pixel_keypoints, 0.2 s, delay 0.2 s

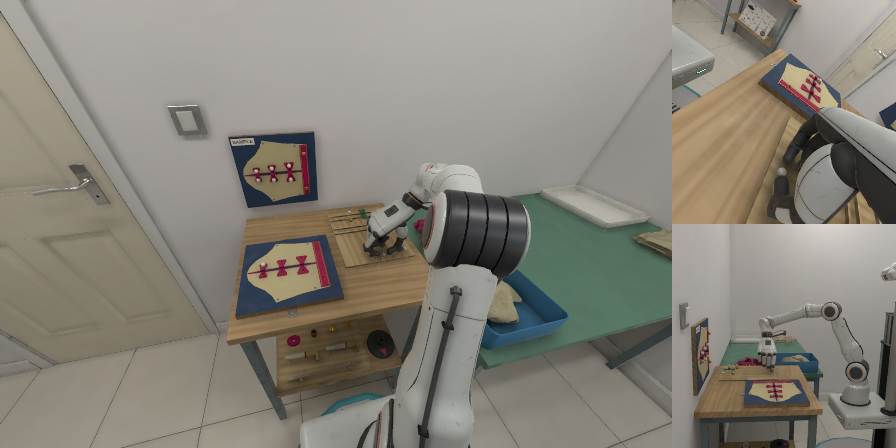R 161 105 768, 1 81 59, -98 14 -17, 9, tips 24 45 154, 25 89 157, 9 61 105, -14 57 94, -31 55 84. Base. Head -14 37. Camera 553, 0 -80 -60

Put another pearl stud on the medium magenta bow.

R550503501548544500543545503t500503500i500497500m500500500r500500500l501500500 B500500500
